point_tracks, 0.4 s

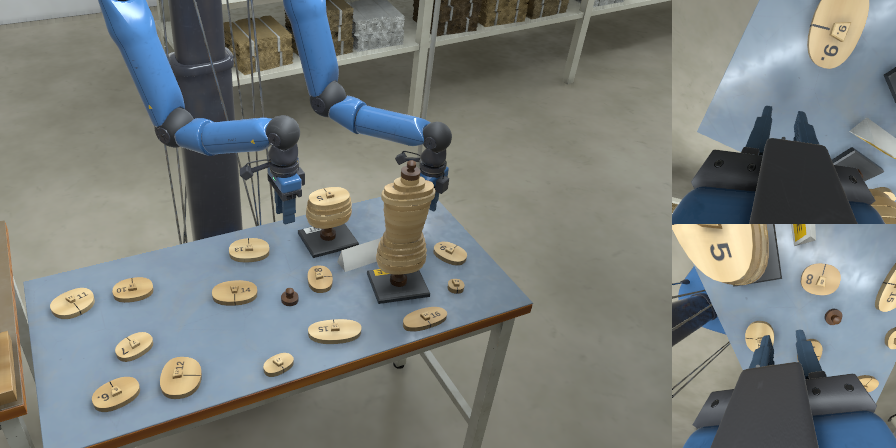R -121 -26 1657, -2 78 62, 44 57 -70, 34. L 242 -39 1845, -3 79 62, -64 46 -62, 34. Base. Camera 1166, 3 -79 -62
0: (283.1, 170.6, 1.583)
1: (280.1, 206.0, 1.676)
2: (288.7, 218.5, 1.638)
10: (430.7, 170.8, 1.771)
11: (419.9, 212.8, 1.829)
12: (431.2, 203.8, 1.862)
base: (0.000, 0.000, 0.000)

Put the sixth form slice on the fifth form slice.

0: (240.7, 199.4, 1.529)
1: (238.9, 234.9, 1.621)
2: (248.0, 248.1, 1.584)
10: (430.6, 170.8, 1.772)
11: (419.8, 212.8, 1.829)
12: (431.1, 203.7, 1.862)
